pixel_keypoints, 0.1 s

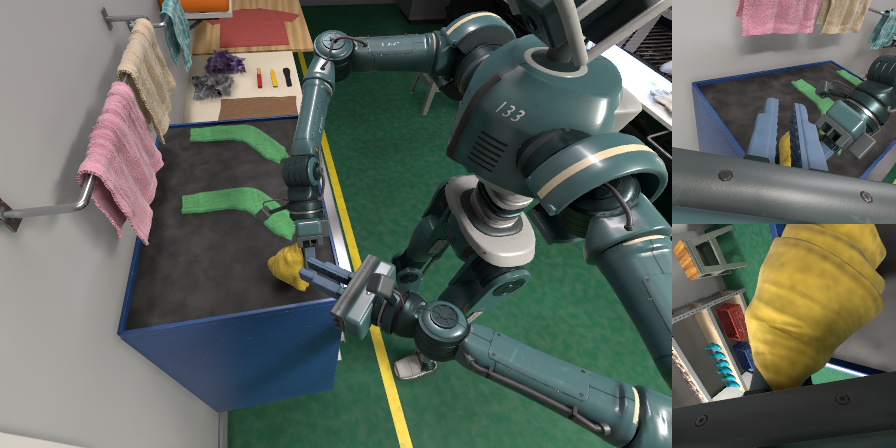R -51 103 698, 8 98 20, -17 -18 97, 3. L -39 73 535, -85 -32 42, 52 -66 54, 13. Base. Camera 1639, 4 -62 -79

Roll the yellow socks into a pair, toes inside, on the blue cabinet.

R469489513475577508474571516 L542615500 B500500500
